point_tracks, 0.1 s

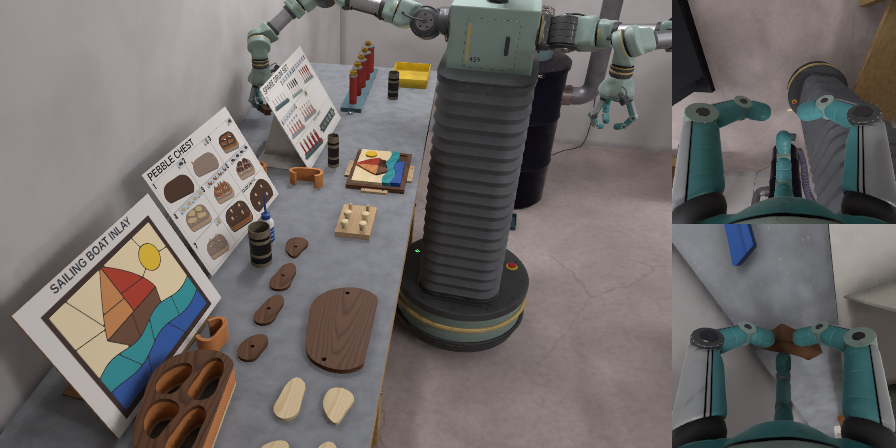R -266 -430 2306, 0 83 55, 44 50 -75, 24, tips 0 -20 132, 17 9 133, -18 9 133. L 761 -273 1774, 0 83 55, -93 21 -30, 33, tips 0 24 133, 21 -12 133, -21 -13 133. Base. Camera 981, 0 -83 -55
0: (260.1, 73.6, 2.239)
1: (260.0, 103.1, 2.322)
2: (264.3, 107.4, 2.290)
3: (0.000, -0.020, 0.132)
4: (0.017, 0.009, 0.133)
5: (-0.018, 0.009, 0.133)
10: (616.5, 84.8, 1.708)
11: (598.6, 127.1, 1.766)
12: (613.6, 124.1, 1.782)
13: (0.000, 0.024, 0.133)
14: (0.021, -0.012, 0.133)
15: (-0.021, -0.013, 0.133)
base: (0.000, 0.000, 0.000)

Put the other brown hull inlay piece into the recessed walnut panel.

0: (260.0, 53.9, 2.199)
1: (260.7, 85.4, 2.277)
2: (263.6, 88.1, 2.255)
3: (0.000, -0.019, 0.132)
4: (0.015, 0.009, 0.132)
5: (-0.015, 0.008, 0.132)
10: (616.7, 84.8, 1.708)
11: (598.6, 127.1, 1.766)
12: (613.8, 124.1, 1.782)
